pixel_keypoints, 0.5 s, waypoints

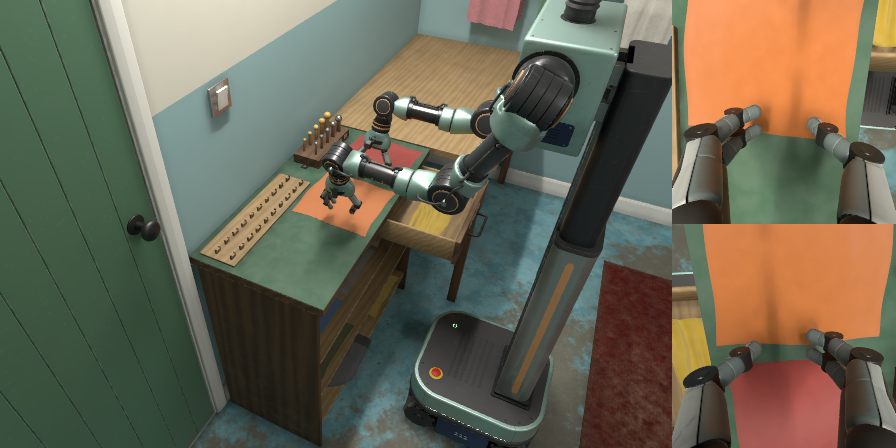R 114 -178 1681, -19 84 50, -88 -37 29, 49, tips 0 -34 146, 12 33 147, -12 33 147. L 18 -54 1536, 5 51 86, 90 35 -26, 50, tips 0 34 145, 12 -33 147, -12 -33 147. Base. Camera 1828, 1 -75 -66

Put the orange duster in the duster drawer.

R525384505533434512513425516t500500500i500500500m500500500 L493434535505486516483475521t500501500i500500500m500501500 B500500500
